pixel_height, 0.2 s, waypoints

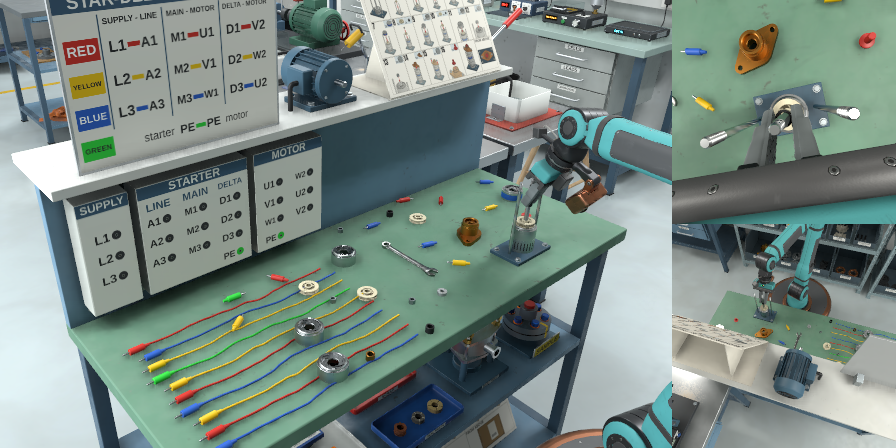R 464 669 1342, -27 91 32, 76 0 64, 17. Base. Camera 811, 1 48 87, 100 -2 0

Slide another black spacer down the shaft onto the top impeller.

R528208116500501501493 B500500500
